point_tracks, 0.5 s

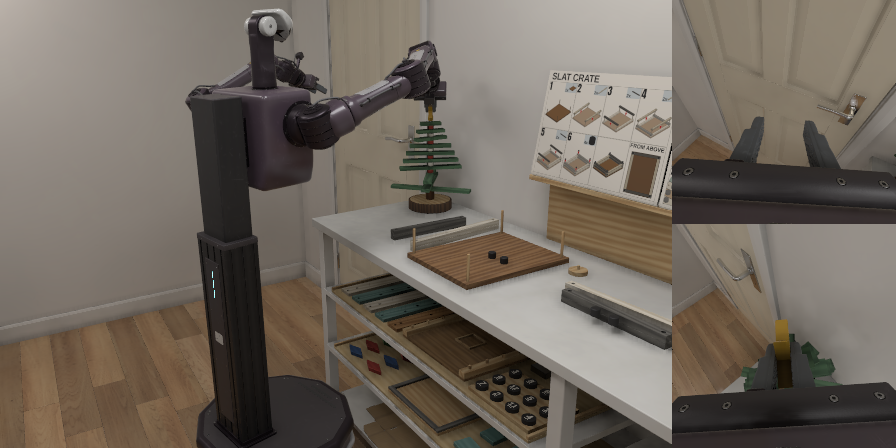R 338 -413 2222, 16 46 88, 98 2 -19, 14. L -68 -530 2477, 59 17 79, 77 16 -61, 44. Base. Camera 668, -4 -95 -30
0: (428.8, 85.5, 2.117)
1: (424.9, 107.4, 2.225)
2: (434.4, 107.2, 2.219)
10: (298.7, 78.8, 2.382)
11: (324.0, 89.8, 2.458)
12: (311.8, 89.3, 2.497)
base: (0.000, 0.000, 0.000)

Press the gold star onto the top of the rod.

0: (428.8, 85.3, 2.117)
1: (421.2, 107.3, 2.227)
2: (438.2, 107.1, 2.216)
10: (298.7, 78.9, 2.382)
11: (324.0, 89.8, 2.458)
12: (311.7, 89.4, 2.497)
